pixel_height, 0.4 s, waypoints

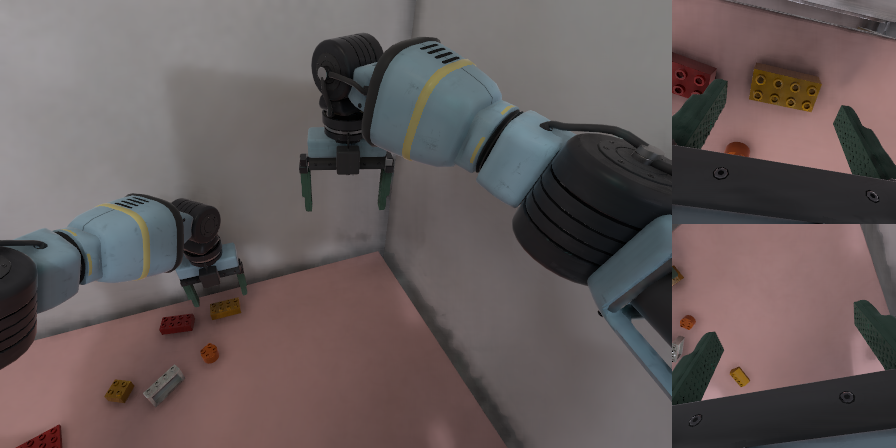R 16 319 447, 0 100 0, 100 0 3, 110. L -252 575 460, 1 100 1, 95 -1 31, 90. Base. Camera 634, 0 63 77, 100 0 0

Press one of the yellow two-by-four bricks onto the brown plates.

R345201314 L223304021498501500500 B500500500
